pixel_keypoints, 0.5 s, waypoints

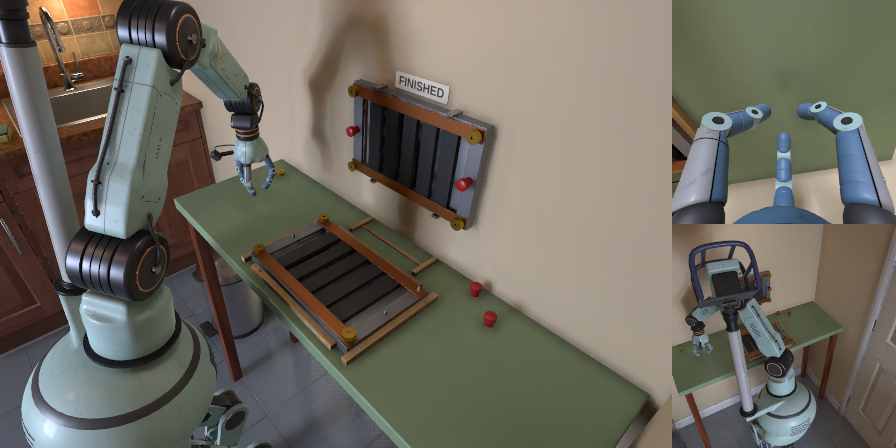R -224 -104 1173, 1 81 59, 11 -59 80, 36, tips 0 -26 146, 23 13 147, -23 13 146. Base. Camera 677, -2 -80 -59

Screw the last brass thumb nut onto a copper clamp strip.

R441344621447403621443393610t500500500i500500500m500500500 B500500500
